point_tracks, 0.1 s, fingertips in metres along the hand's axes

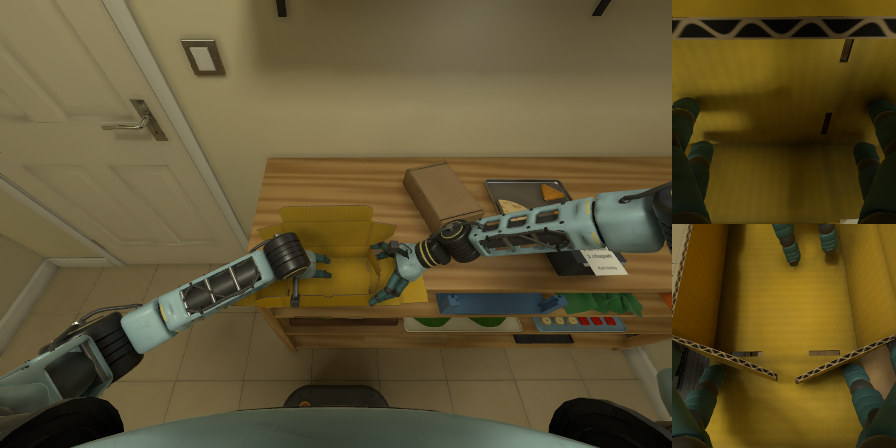R 95 127 658, -70 42 57, -1 -81 58, 112, tips 19 -73 126, 19 75 125, -19 56 133, -19 -55 133. L -86 114 682, 0 26 97, -100 0 0, 112, tips 18 67 130, 19 -67 130, -19 -64 132, -19 64 131. Base. Head 0 54. Camera 1501, 0 -58 -81
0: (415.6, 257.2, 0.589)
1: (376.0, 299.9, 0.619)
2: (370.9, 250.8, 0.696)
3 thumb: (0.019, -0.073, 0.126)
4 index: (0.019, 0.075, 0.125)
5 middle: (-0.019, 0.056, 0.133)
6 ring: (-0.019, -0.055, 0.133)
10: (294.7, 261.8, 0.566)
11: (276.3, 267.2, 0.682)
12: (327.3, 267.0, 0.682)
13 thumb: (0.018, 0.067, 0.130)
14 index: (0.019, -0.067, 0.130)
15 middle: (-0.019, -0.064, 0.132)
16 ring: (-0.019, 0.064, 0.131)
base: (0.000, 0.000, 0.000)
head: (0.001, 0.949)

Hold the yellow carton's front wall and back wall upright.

0: (413.7, 258.9, 0.595)
1: (374.9, 301.4, 0.625)
2: (369.7, 252.7, 0.702)
3 thumb: (0.019, -0.064, 0.130)
4 index: (0.018, 0.055, 0.133)
5 middle: (-0.019, 0.054, 0.134)
6 ring: (-0.019, -0.053, 0.134)
10: (294.3, 263.4, 0.573)
11: (278.0, 268.2, 0.689)
12: (324.8, 268.1, 0.689)
13 thumb: (0.019, 0.061, 0.132)
14 index: (0.019, -0.059, 0.133)
15 middle: (-0.019, -0.059, 0.134)
16 ring: (-0.019, 0.059, 0.133)
